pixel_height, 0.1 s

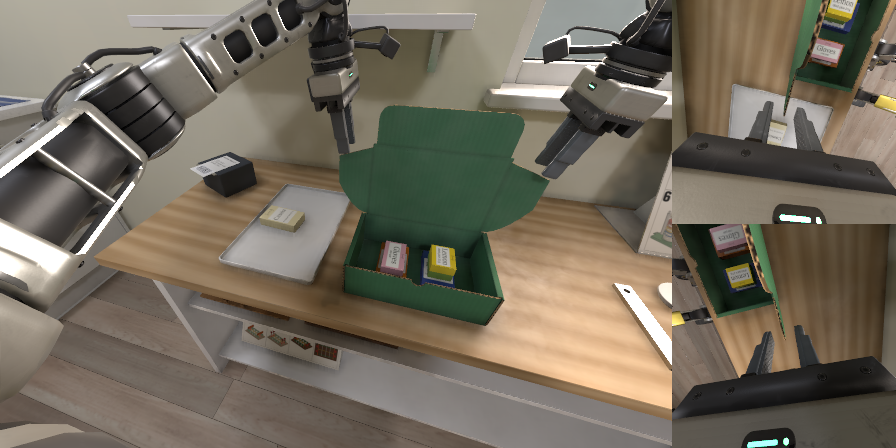R 333 175 370, -15 98 12, 29 -7 96, 30. L 19 175 463, 18 98 2, -28 7 -96, 30. Base. Head 20 39. Camera 403, 0 62 78, 100 0 0

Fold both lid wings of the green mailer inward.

R539175205500501499500 L348153204
